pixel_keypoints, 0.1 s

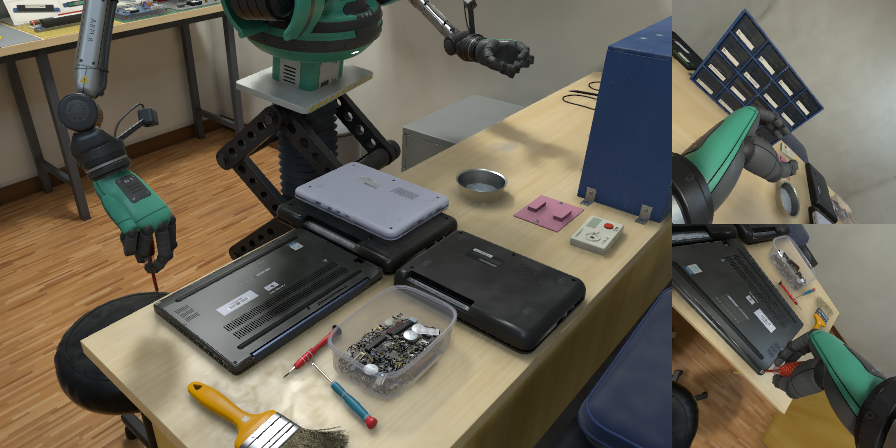R -271 51 876, -16 83 53, 85 39 -36, 10, tips 16 33 124, 24 59 126, 7 56 125, -10 43 56, -22 42 51. L 373 -357 1317, -19 52 -83, -98 -5 20, 42, tips 15 -18 124, 23 -75 126, 6 -75 125, -10 -40 66, -21 -39 60. Base. Camera 584, -2 -86 -51

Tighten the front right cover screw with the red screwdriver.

R314438512307549495321552508t502516495i498491497m500497499r500500500l500500500 L667232500653255501685255500t500500500i500500500m500500500r500500500l500500500 B500500500
